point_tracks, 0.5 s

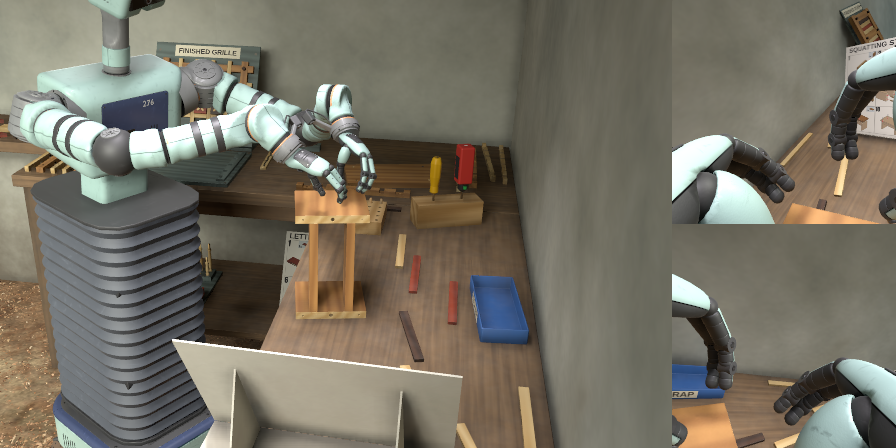R -9 -62 1578, 37 73 57, 70 18 -69, 44, tips 12 11 104, 18 68 106, 4 68 105. L 31 -81 1621, -19 98 0, -78 -15 60, 40, tips 12 -13 104, 18 -65 105, 4 -66 106. Base. Camera 893, 2 -91 -41
0: (307.7, 146.3, 1.509)
1: (319.7, 190.2, 1.600)
2: (341.8, 195.1, 1.556)
3: (0.012, 0.011, 0.104)
4: (0.018, 0.068, 0.106)
5: (0.004, 0.068, 0.105)
10: (360.5, 128.7, 1.621)
11: (338.5, 183.0, 1.639)
12: (361.0, 186.5, 1.603)
13: (0.012, -0.013, 0.104)
14: (0.018, -0.065, 0.105)
15: (0.004, -0.066, 0.106)
base: (0.000, 0.000, 0.000)

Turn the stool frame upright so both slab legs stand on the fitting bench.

0: (307.0, 146.7, 1.508)
1: (319.0, 190.5, 1.599)
2: (341.1, 195.4, 1.555)
3: (0.013, 0.011, 0.104)
10: (359.7, 128.7, 1.620)
11: (337.6, 183.0, 1.638)
12: (360.2, 186.6, 1.602)
13: (0.012, -0.013, 0.105)
14: (0.017, -0.065, 0.105)
15: (0.004, -0.065, 0.106)
base: (0.005, 0.003, 0.041)
